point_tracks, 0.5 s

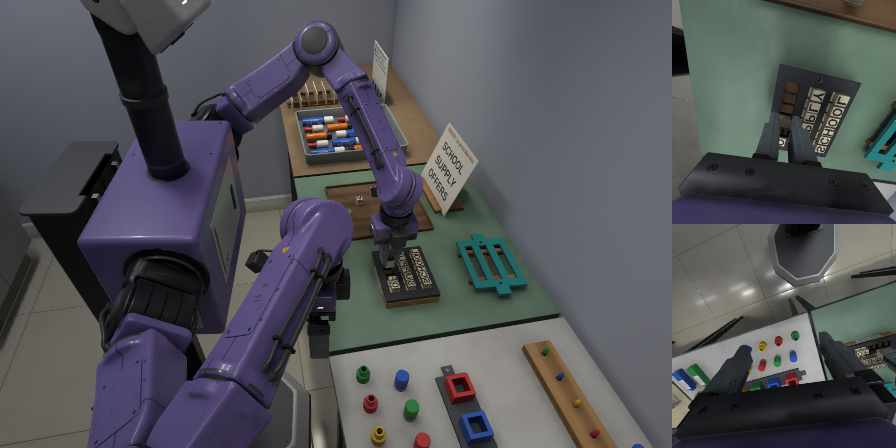R -27 158 682, -1 73 69, -3 -69 73, 94. L 124 77 990, -1 72 69, 98 -12 15, 17. Base. Camera 819, 1 -73 -69
0: (316.8, 273.1, 0.600)
1: (318.5, 353.6, 0.640)
2: (318.1, 292.9, 0.723)
10: (393.8, 218.4, 0.908)
11: (395.8, 254.8, 0.993)
12: (380.5, 256.9, 0.988)
base: (0.000, 0.000, 0.000)

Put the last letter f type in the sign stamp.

0: (316.5, 272.7, 0.600)
1: (318.2, 353.1, 0.641)
2: (317.8, 292.5, 0.724)
10: (396.3, 225.0, 0.909)
11: (397.1, 261.4, 0.993)
12: (384.1, 262.9, 0.989)
